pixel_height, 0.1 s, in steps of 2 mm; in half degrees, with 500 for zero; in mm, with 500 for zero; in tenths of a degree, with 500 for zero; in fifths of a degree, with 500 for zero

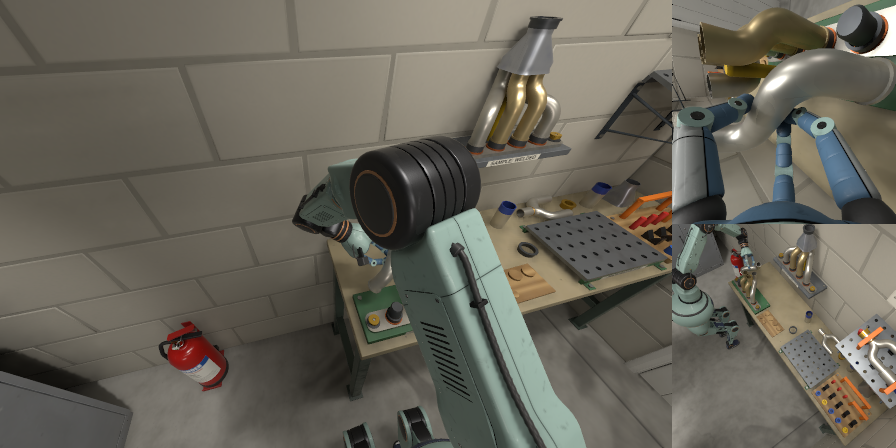R 146 538 419, 81 58 -3, -55 78 29, 20, tips 0 -44 146, 5 2 147, -4 2 147. Base. Head -14 45. Camera 1461, 0 70 71, 100 0 0

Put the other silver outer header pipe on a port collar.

R393258467499505482521t500533489i462479462m536480462 B500500500
